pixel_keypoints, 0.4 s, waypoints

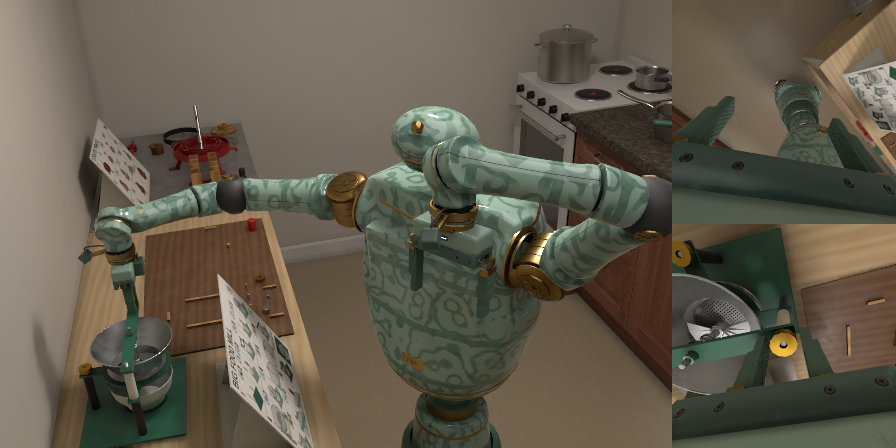R -490 188 1745, 6 88 47, -20 -45 87, 37. L 171 108 1103, 2 90 43, -74 -28 62, 110. Base. Camera 1168, -6 -88 -47

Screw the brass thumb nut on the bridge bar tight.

R287551500306618508287611492 L615498500 B500500500
